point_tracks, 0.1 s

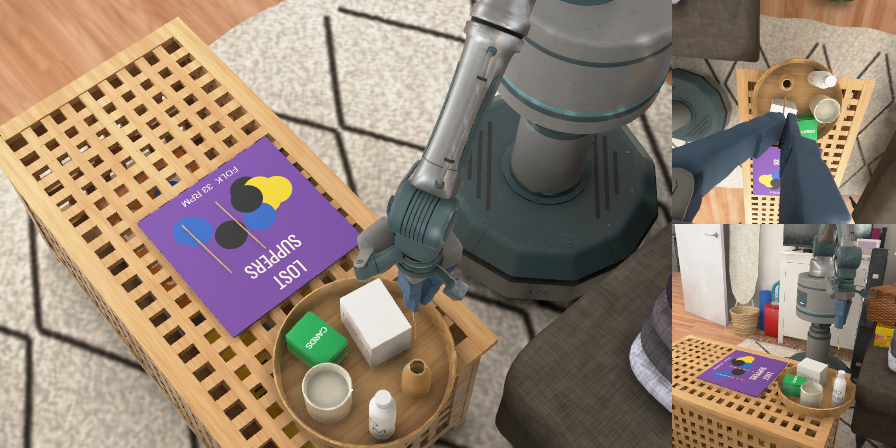R 119 113 1537, 2 51 86, -89 41 -22, 1. Camera 2167, -3 -50 -87
0: (417.5, 260.2, 1.433)
1: (419.6, 294.8, 1.539)
2: (407.3, 300.8, 1.535)

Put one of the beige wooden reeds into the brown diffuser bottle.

0: (423.9, 286.1, 1.452)
1: (423.3, 314.5, 1.561)
2: (412.2, 320.4, 1.557)
